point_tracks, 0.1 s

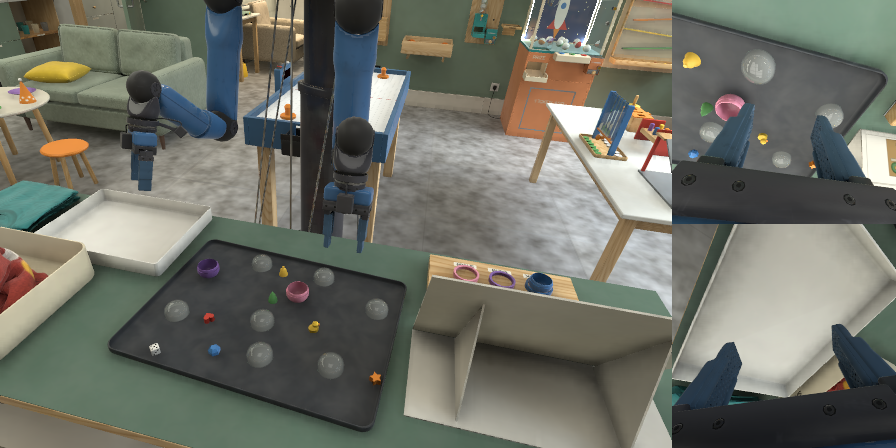R -486 -108 1026, -16 95 28, 55 32 -77, 94. L 17 40 872, -9 95 31, 97 15 -18, 60. Base. Camera 625, 4 -84 -55
0: (141.6, 130.9, 0.993)
1: (135.9, 174.2, 1.070)
2: (144.2, 185.2, 0.982)
10: (348.6, 186.9, 0.835)
11: (361.5, 245.1, 0.865)
12: (324.6, 239.1, 0.879)
base: (0.000, 0.000, 0.000)

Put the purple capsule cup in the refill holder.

10: (322.6, 185.1, 0.837)
11: (335.6, 243.5, 0.867)
12: (299.3, 237.1, 0.881)
